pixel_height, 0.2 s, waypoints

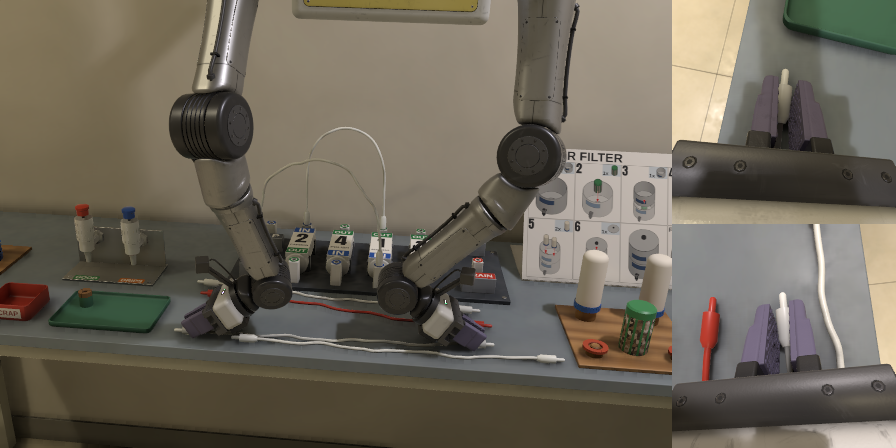R 269 665 1086, 84 54 -4, -5 0 -100, 12. L -249 665 1111, -84 54 4, 5 0 100, 13. Base. Camera 678, 1 38 92, 100 -2 0

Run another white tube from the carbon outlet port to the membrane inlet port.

R473327030501501501488 L194315030501500499487 B500500500
